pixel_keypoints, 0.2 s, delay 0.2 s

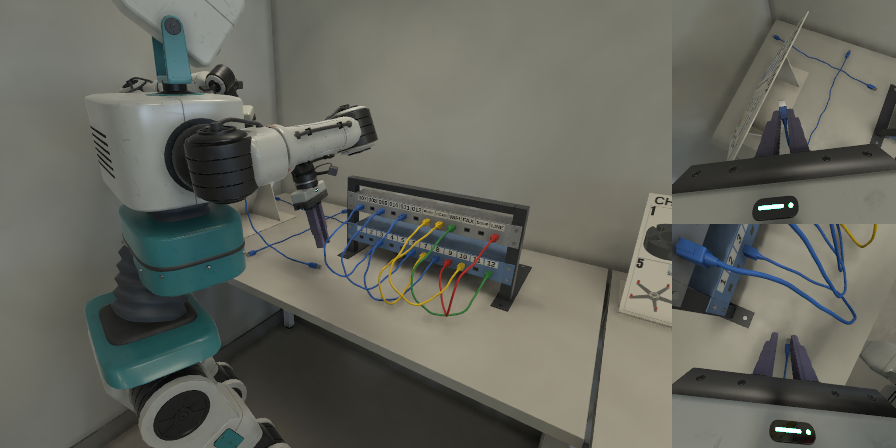R -38 50 1089, 25 93 26, -37 34 -86, 23. L -301 -227 1209, 4 62 78, 100 3 -7, 13. Base. Camera 530, 0 -93 -36

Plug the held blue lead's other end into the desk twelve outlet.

R475466500489520500483529500 L403348500406394501400394494 B500500500
